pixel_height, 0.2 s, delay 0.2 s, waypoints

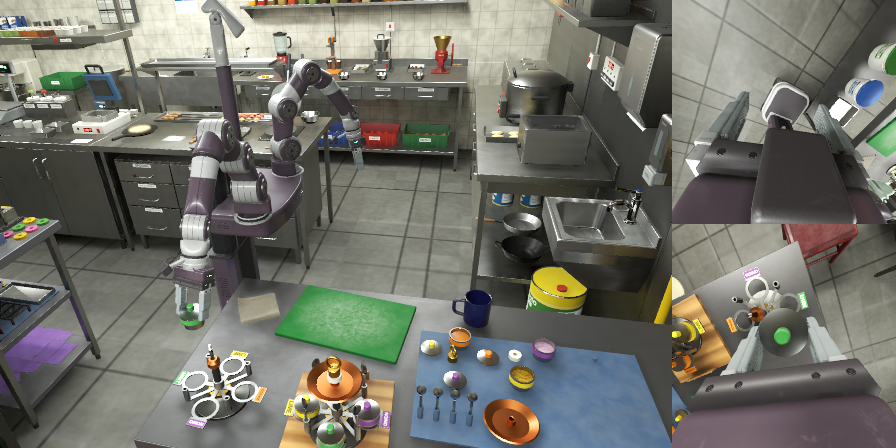R -410 785 952, -14 94 -32, -91 0 42, 61. L 62 807 1938, 16 98 -15, 10 -16 -98, 94. Base. Camera 1041, -2 50 87, 100 5 0

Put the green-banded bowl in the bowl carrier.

R193317235500500500490 L358163233500500500500 B500500500
